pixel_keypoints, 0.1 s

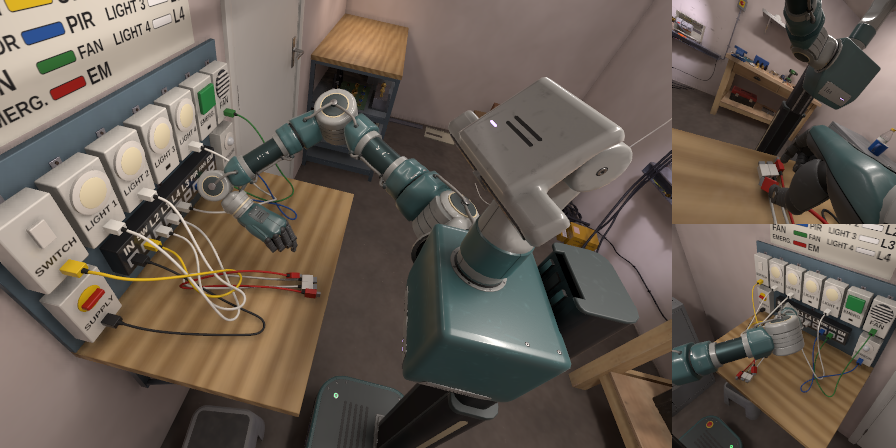R -131 55 814, 25 70 67, 85 17 -50, 20, tips 15 23 125, 15 71 126, 6 43 74, -10 41 66, -22 39 60. Base. Camera 738, 15 -69 -71

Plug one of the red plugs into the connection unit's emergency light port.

R426500521440554500452559487t500500500i500500500m500500500r500500500l500500499 B500500500
